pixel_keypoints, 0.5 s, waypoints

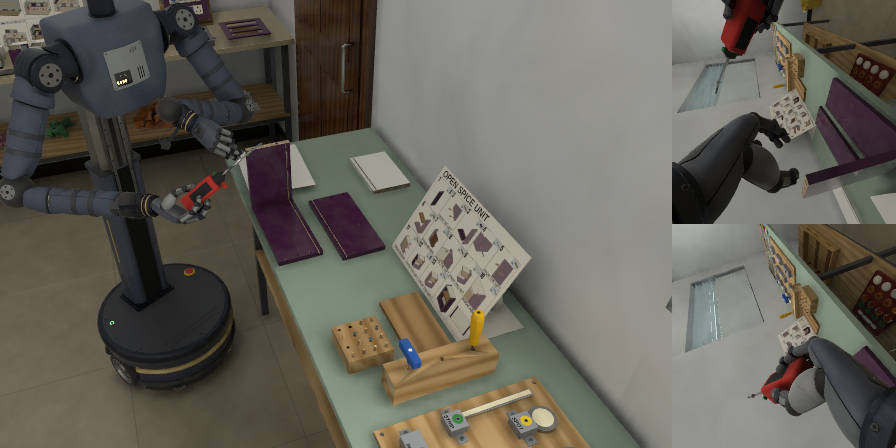R -361 -77 1577, 76 -57 -31, 57 81 -10, 27, tips 15 26 124, 23 62 124, 1 74 126, -13 72 121, -28 65 109. L -299 -219 1811, 79 24 56, -38 -53 76, 40, tips 15 -19 124, 24 -75 126, 6 -74 125, -10 -40 66, -21 -39 60. Base. Camera 2086, 1 -78 -63

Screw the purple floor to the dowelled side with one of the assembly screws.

R330493500357445499364460500t504544478i497483493m504475490r501491498l500500500 L362369500397383498402394502t500500500i500500500m500500500r500500500l500500500 B500500500
